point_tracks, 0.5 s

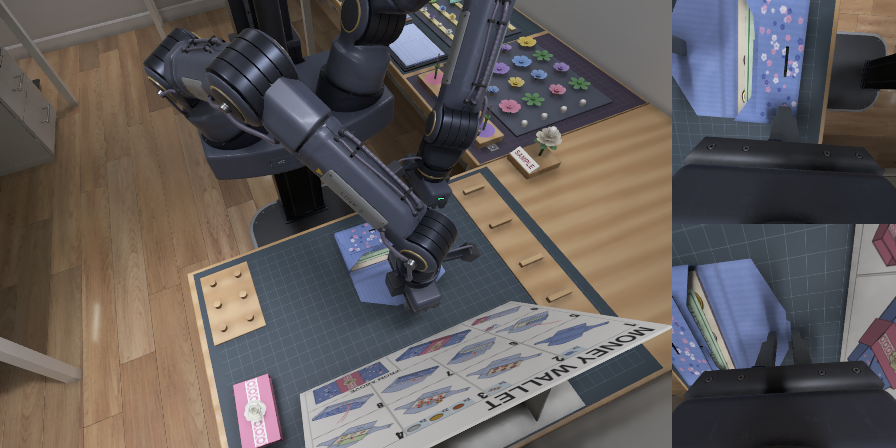R 134 138 720, 4 52 85, 32 80 -50, 21. L 153 -23 807, -18 63 76, -33 -77 55, 0. Base. Camera 694, -7 -56 -82
0: (414.6, 269.9, 0.618)
1: (401.5, 286.6, 0.730)
2: (410.5, 305.9, 0.710)
10: (428.1, 170.9, 0.716)
11: (405.3, 208.6, 0.812)
12: (409.4, 215.7, 0.801)
base: (0.000, 0.000, 0.000)

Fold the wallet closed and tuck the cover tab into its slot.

0: (418.7, 276.7, 0.608)
1: (403.1, 287.6, 0.724)
2: (411.8, 307.3, 0.707)
10: (427.1, 173.6, 0.723)
11: (404.6, 210.5, 0.820)
12: (408.7, 217.5, 0.809)
